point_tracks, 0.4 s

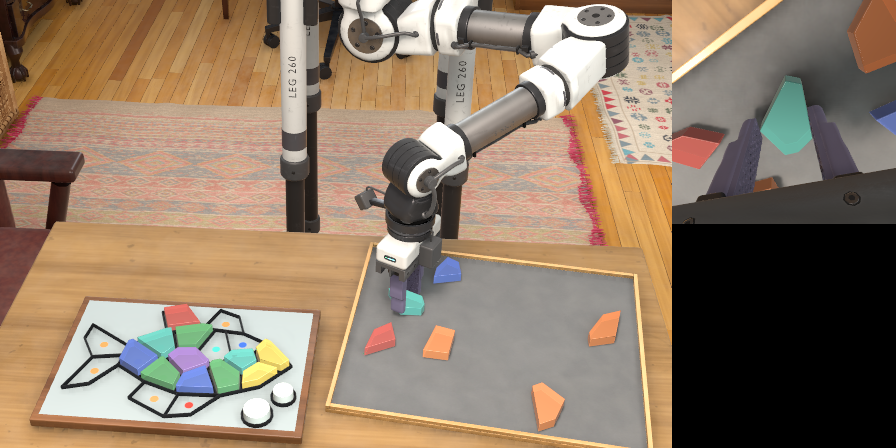R 104 105 1391, 0 80 59, 52 -51 69, 39. Base. Camera 946, 0 -80 -60
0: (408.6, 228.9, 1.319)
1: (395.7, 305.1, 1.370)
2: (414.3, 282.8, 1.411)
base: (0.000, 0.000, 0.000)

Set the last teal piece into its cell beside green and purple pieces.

0: (407.2, 216.7, 1.305)
1: (395.4, 292.4, 1.359)
2: (411.8, 273.5, 1.394)
